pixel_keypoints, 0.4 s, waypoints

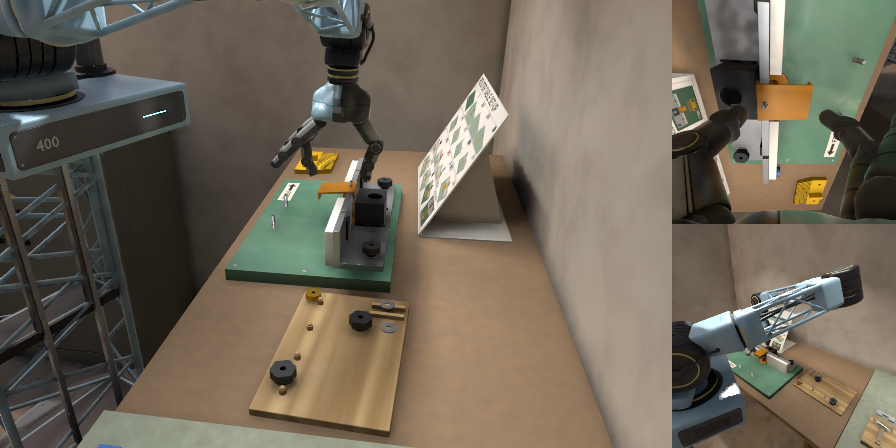R 6 -115 1096, -4 89 46, -99 -10 11, 87, tips 0 -56 176, 30 124 157, 0 54 178, -30 124 157. Base. Camera 518, -1 -90 -44

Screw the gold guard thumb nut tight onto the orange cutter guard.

R503331484524421485477415484t500507500i500500500m500494500r500499501 B500500500
